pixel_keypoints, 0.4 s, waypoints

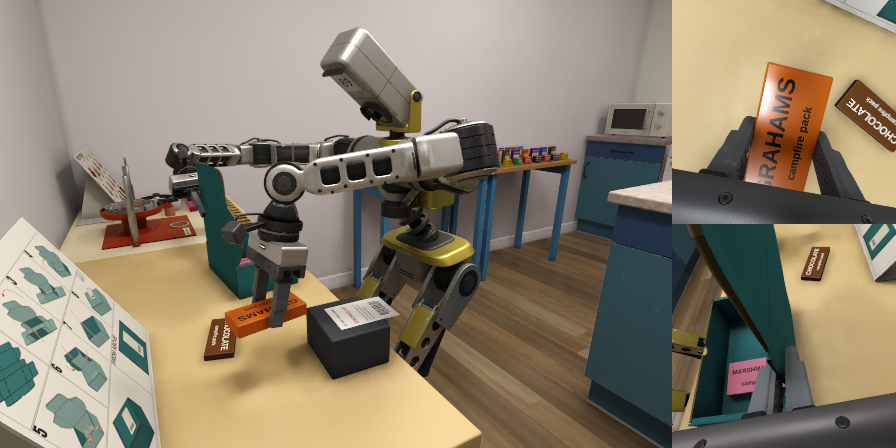R -341 -33 1017, 50 76 -42, -80 21 -57, 5. L -110 139 623, -17 97 15, -59 -22 78, 53. Base. Camera 432, -2 -96 -29

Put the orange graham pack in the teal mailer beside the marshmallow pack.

R354432500373480498366482503 L461489668444573656461591674 B500500500
